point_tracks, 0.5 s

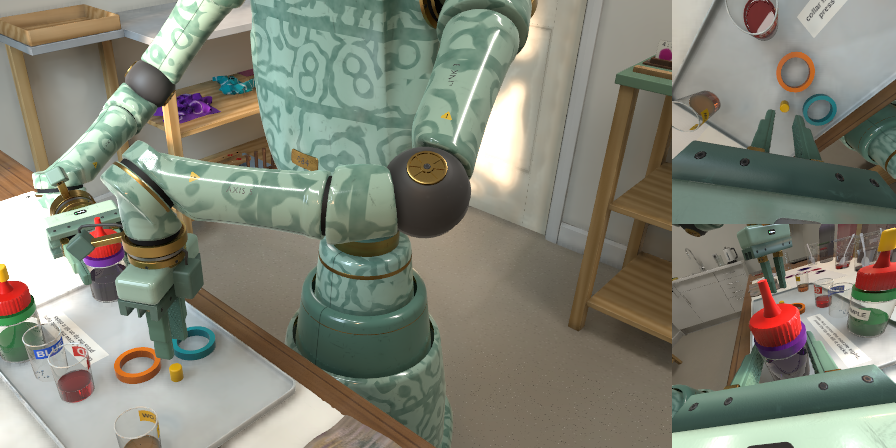R -332 63 971, 57 59 -57, -81 29 -51, 54. L -199 139 805, 0 87 50, 25 -48 84, 26. Base. Camera 588, 0 -87 -50
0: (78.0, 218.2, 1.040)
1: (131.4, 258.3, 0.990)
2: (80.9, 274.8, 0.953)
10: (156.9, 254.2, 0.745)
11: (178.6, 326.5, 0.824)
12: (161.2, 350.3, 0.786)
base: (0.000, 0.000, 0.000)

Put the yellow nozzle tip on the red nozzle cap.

0: (77.9, 218.1, 1.041)
1: (128.3, 259.2, 0.988)
2: (84.0, 273.6, 0.955)
10: (161.3, 282.4, 0.766)
11: (182.0, 350.3, 0.845)
12: (165.2, 374.7, 0.807)
